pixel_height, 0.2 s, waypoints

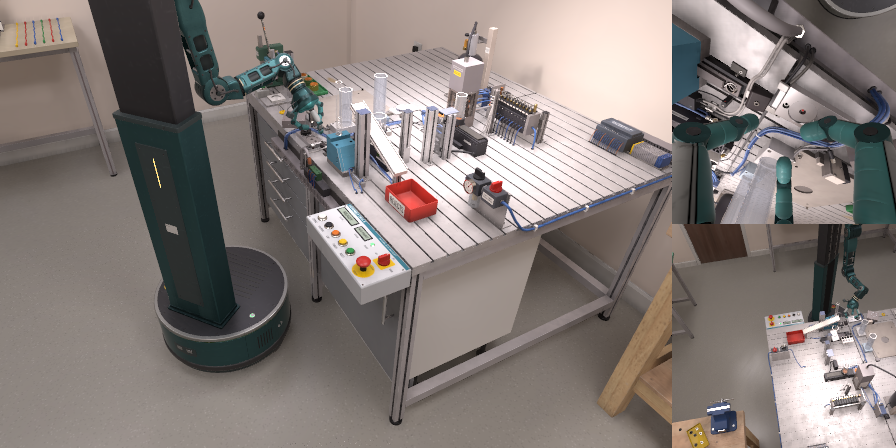R -79 821 1642, 31 94 12, -48 4 88, 50, tips 0 -41 149, 25 14 137, -26 15 137. Base. Camera 887, 0 61 79, 100 1 0

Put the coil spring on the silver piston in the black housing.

R317128063505518501483t500511488i494497499m508495499 B500500500
